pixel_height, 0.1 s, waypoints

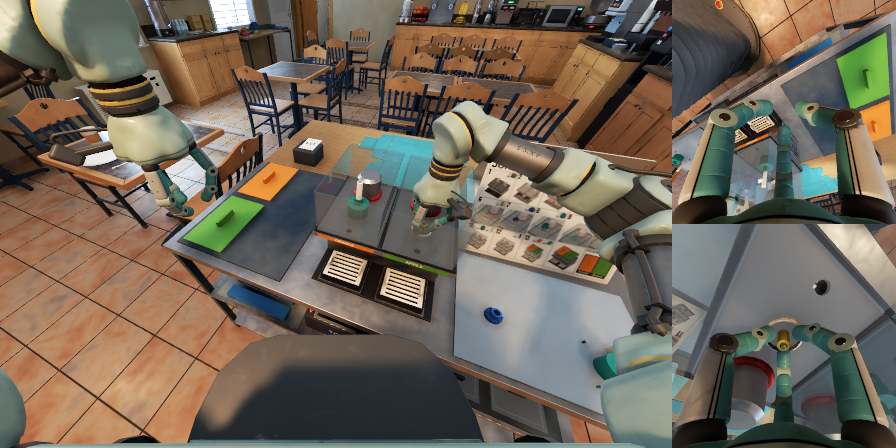R 221 409 391, 0 100 -3, -96 1 27, 24, tips 0 -20 146, 17 9 146, -18 10 146. L -253 251 301, 0 100 1, -93 0 37, 30, tips 0 23 147, 20 -11 147, -20 -12 147. Base. Camera 616, 0 72 69, 100 0 0

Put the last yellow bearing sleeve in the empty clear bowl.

R423224208500500500501t500499500i500500500m500500500 L190199365500498500499t500500500i500500500m500500500 B500499501
